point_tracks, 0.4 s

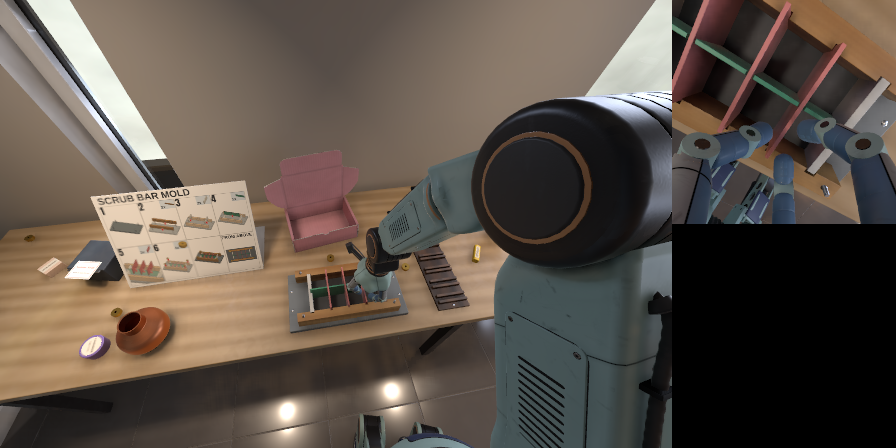R 85 185 703, -8 58 81, 98 -11 17, 26, tips 0 -20 147, 19 10 148, -18 10 147. Base. Head 8 50. Camera 746, 0 -64 -77
0: (373.9, 270.3, 0.606)
1: (357.4, 289.6, 0.699)
2: (372.8, 287.2, 0.707)
3: (0.000, -0.020, 0.147)
4: (0.019, 0.010, 0.148)
5: (-0.018, 0.010, 0.147)
base: (0.000, 0.000, 0.000)
head: (0.141, 0.871)

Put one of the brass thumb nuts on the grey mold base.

0: (358.1, 243.1, 0.626)
1: (344.7, 275.2, 0.699)
2: (359.1, 259.6, 0.736)
3: (0.000, -0.033, 0.147)
4: (0.029, 0.016, 0.147)
5: (-0.028, 0.016, 0.147)
